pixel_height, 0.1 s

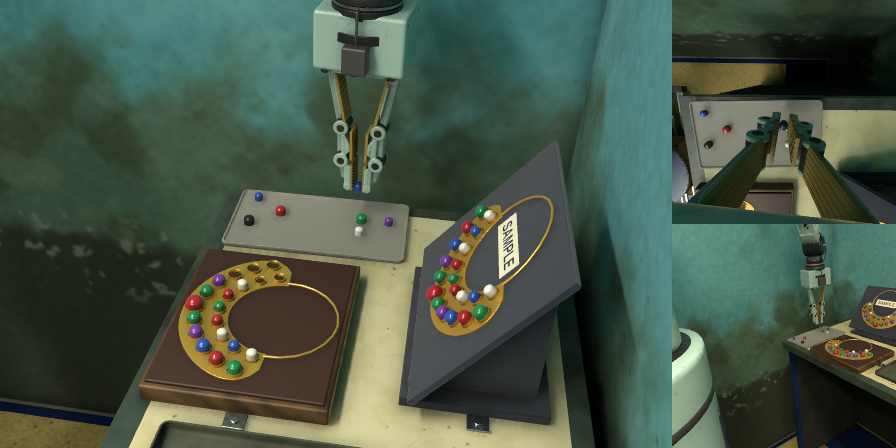R 52 568 986, 1 100 0, 96 -1 -28, 13. Camera 639, 2 55 83, 100 -3 0

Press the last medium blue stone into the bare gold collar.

R341176083500500501487
